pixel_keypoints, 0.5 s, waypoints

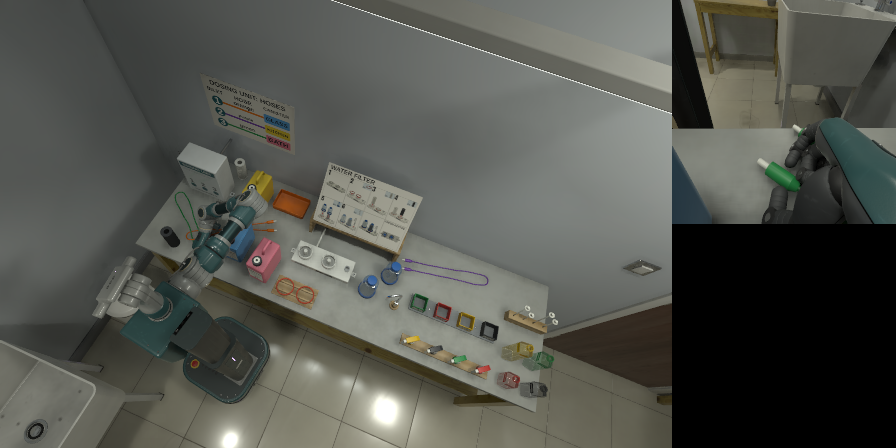R -599 159 1704, 25 75 61, -69 58 -43, 12, tips 19 28 105, 17 67 107, 6 43 75, -10 40 66, -22 39 60. Base. Camera 1631, 9 -46 -88

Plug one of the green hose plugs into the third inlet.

R362521501376547499372551502t501524490i504477488m500500496r500500497l501500497 B500500500
